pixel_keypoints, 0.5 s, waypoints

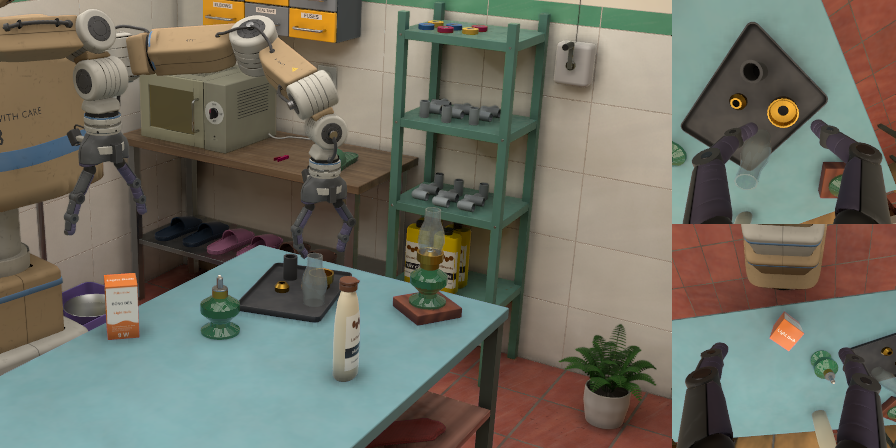R -386 -13 1756, -3 94 34, 66 -24 71, 126, tips 0 -74 146, 0 74 147. L -26 46 1999, -3 94 34, 88 -14 46, 62, tips 0 40 146, 0 -39 146. Base. Camera 1542, 3 -94 -34

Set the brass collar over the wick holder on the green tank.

R269385500 L486483508504565509465575508t500500500i500500500
